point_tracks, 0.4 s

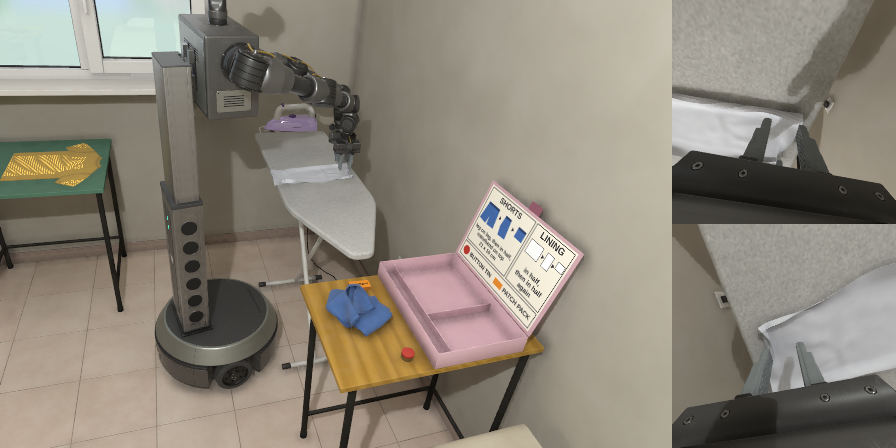R 39 -255 2169, -9 84 53, -95 9 -30, 34. L 25 -302 2243, -1 95 32, 95 -9 30, 35. Base. Camera 1049, 9 -84 -53
0: (346.6, 140.5, 2.106)
1: (349.5, 165.3, 2.178)
2: (338.0, 166.0, 2.161)
10: (340.8, 131.1, 2.205)
11: (346.0, 157.1, 2.252)
12: (334.7, 157.7, 2.235)
base: (0.000, 0.000, 0.000)

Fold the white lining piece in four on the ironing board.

0: (344.2, 146.0, 2.119)
1: (347.2, 170.5, 2.191)
2: (335.8, 171.1, 2.174)
10: (339.4, 136.2, 2.216)
11: (344.6, 161.9, 2.263)
12: (333.3, 162.5, 2.246)
